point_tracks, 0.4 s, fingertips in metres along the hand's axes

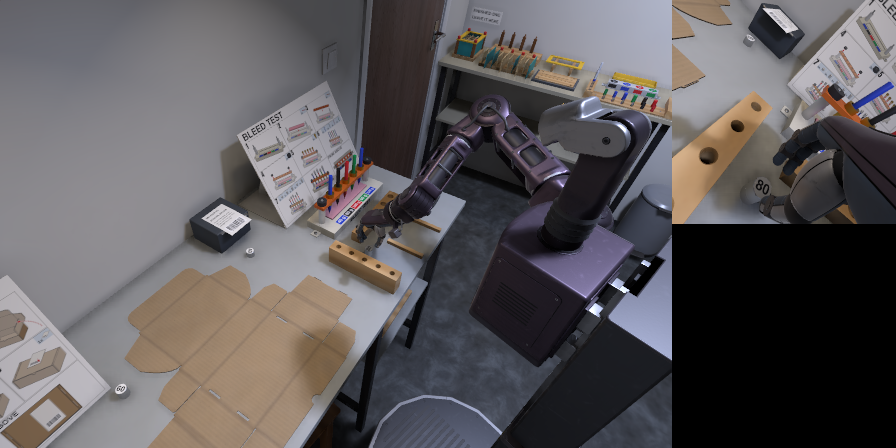R 92 45 1096, -3 73 69, -83 -40 39, 30, tips 12 18 105, 20 61 105, 5 60 106, -9 34 56, -18 33 50. Base. Camera 843, 3 -73 -69
0: (373.4, 206.0, 1.014)
1: (377.2, 243.7, 1.087)
2: (361.3, 236.0, 1.106)
3 thumb: (0.012, 0.018, 0.105)
4 index: (0.020, 0.061, 0.105)
5 middle: (0.005, 0.060, 0.106)
6 ring: (-0.009, 0.034, 0.056)
7 little: (-0.018, 0.033, 0.050)
base: (0.000, 0.000, 0.000)

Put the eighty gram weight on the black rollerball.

0: (371.9, 212.8, 1.030)
1: (373.7, 248.5, 1.105)
2: (361.9, 242.7, 1.119)
3 thumb: (0.012, 0.025, 0.105)
4 index: (0.020, 0.056, 0.105)
5 middle: (0.005, 0.054, 0.106)
6 ring: (-0.009, 0.034, 0.055)
7 little: (-0.017, 0.033, 0.050)
